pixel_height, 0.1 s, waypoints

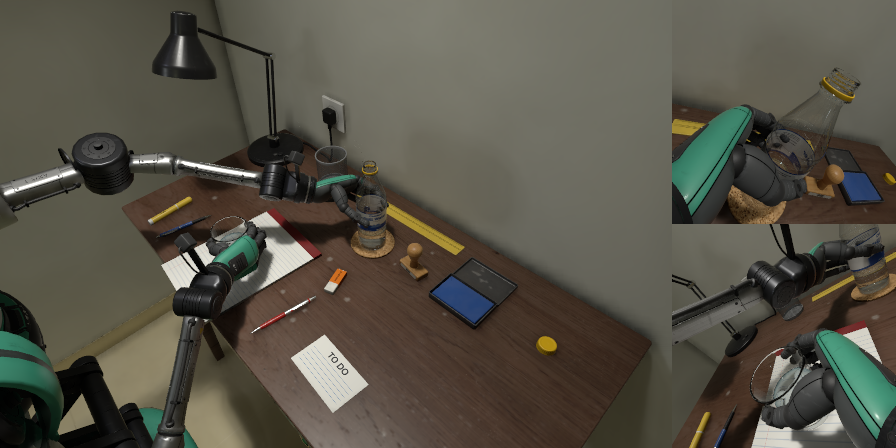R -273 610 652, -45 32 83, 88 1 47, 69, tips 15 7 125, 21 91 126, 4 92 125, -13 92 121, -28 91 108. L 36 592 681, 70 45 -56, -64 5 -77, 52, tips 18 -11 125, 21 -76 125, 4 -79 125, -12 -78 122, -28 -88 110. Camera 688, -5 67 74, 100 8 0

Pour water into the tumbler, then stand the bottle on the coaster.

R229234078500500500501t500499500i500501500m500501500r500502500l500502500 L373211096500499500501t500501500i500499500m500499500r500499500l500499500
